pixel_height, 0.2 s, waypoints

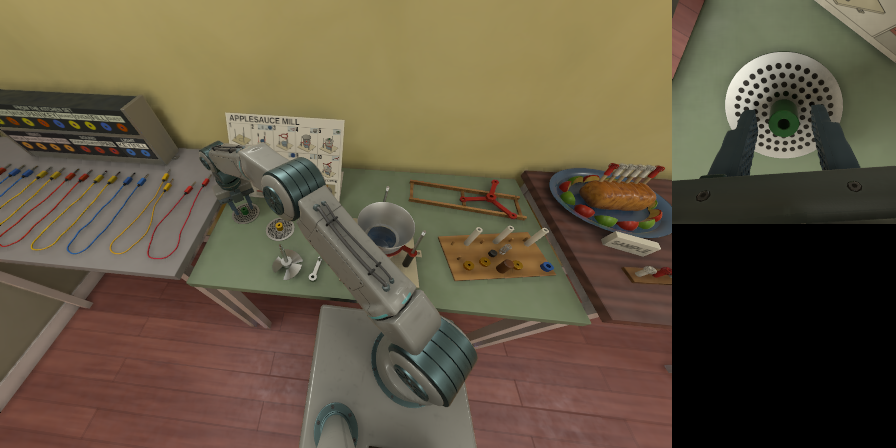R -334 622 520, 0 100 0, 85 0 52, 42. Base. Camera 651, 0 81 59, 100 0 0

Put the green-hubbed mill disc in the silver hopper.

R243209020 B500500500
